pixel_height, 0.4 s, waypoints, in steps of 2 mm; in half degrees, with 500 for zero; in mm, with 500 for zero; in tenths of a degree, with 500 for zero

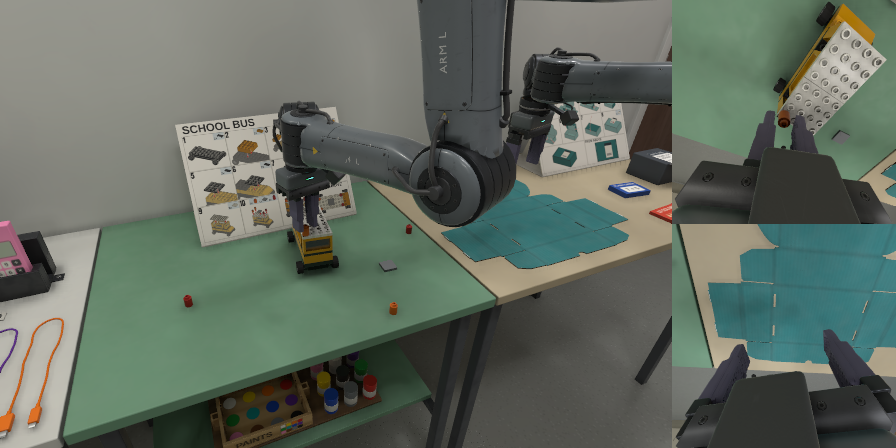R 444 366 894, 0 100 0, 80 0 60, 94. L -65 419 706, 0 100 0, 80 0 60, 23. Base. Camera 1332, 0 51 86, 100 0 0

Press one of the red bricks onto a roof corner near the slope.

R520162483 L281219465500500500504
